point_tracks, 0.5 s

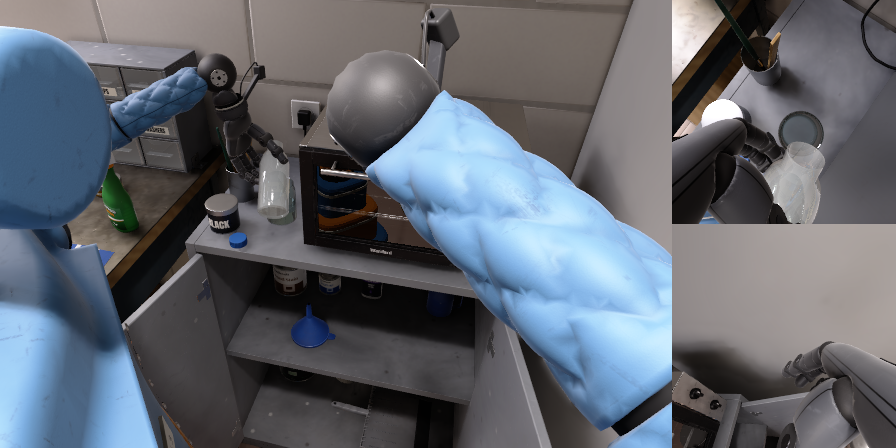R 135 -21 479, 3 8 100, 88 47 -6, 96, tips 17 -13 122, 29 106 124, 6 107 125, -18 107 121. L -135 -122 994, 70 70 14, 52 -36 -78, 55, tips 16 -7 124, 26 -77 125, 6 -79 125, -15 -75 121. Camera 1574, 0 -80 -60
0: (504.6, 183.6, 0.359)
1: (415.6, 176.6, 0.483)
2: (516.1, 229.1, 0.475)
3: (0.017, -0.013, 0.122)
4: (0.029, 0.106, 0.124)
5: (0.006, 0.107, 0.125)
6: (-0.018, 0.107, 0.121)
10: (231.4, 125.4, 0.977)
11: (279.7, 157.9, 0.965)
12: (265.4, 173.8, 1.023)
13: (0.016, -0.007, 0.124)
14: (0.026, -0.077, 0.125)
15: (0.006, -0.079, 0.125)
16: (-0.015, -0.075, 0.121)

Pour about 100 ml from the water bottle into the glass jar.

0: (504.5, 184.0, 0.359)
1: (415.5, 176.7, 0.482)
2: (516.1, 229.2, 0.475)
10: (229.8, 134.6, 0.980)
11: (277.3, 167.0, 0.971)
12: (265.8, 180.9, 1.016)
13: (0.019, -0.034, 0.120)
14: (0.025, -0.063, 0.123)
15: (0.006, -0.069, 0.123)
16: (-0.015, -0.072, 0.120)
